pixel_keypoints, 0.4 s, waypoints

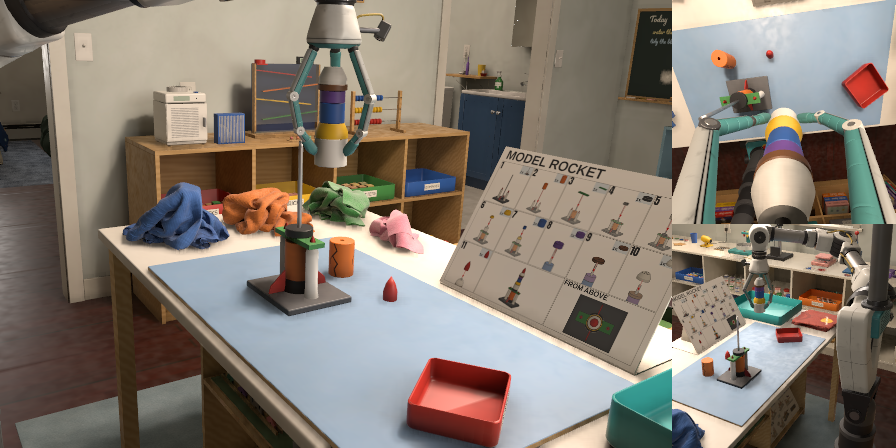R -7 -118 973, -3 96 28, -6 27 -96, 44, tips 0 -29 199, 24 14 199, -25 14 199. Camera 456, 4 -96 -27

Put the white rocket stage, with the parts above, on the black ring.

R468218602463327588470332609t500511498i483492495m517490495
